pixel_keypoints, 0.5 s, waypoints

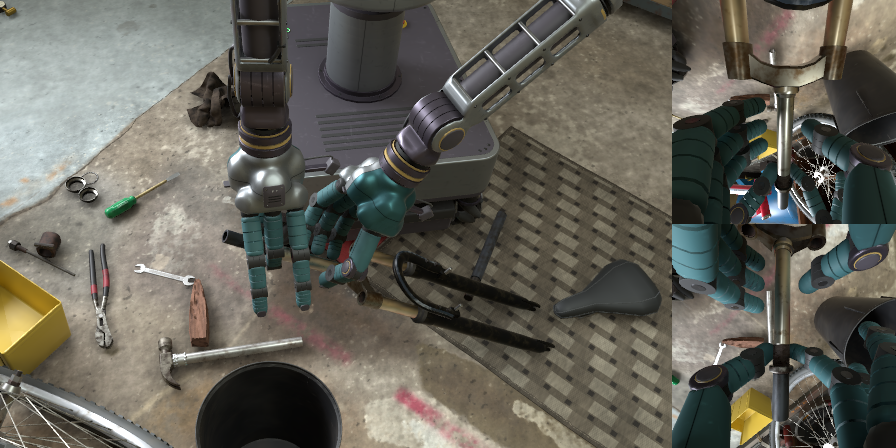R -120 47 1316, -4 75 66, 24 65 -72, 15, tips 0 -28 232, 37 125 232, 0 15 234, -37 124 232. L -20 66 1370, -54 67 51, 20 69 -69, 54, tips 0 42 231, 37 -40 234, 0 -40 234, -37 -40 234. Camera 1402, 7 -64 -76

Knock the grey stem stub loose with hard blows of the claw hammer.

R431459497432530494435541502t500519492i500500500m500474487r500500500 L514506512484593509476547512t500500500i500500500m500500500r500501500
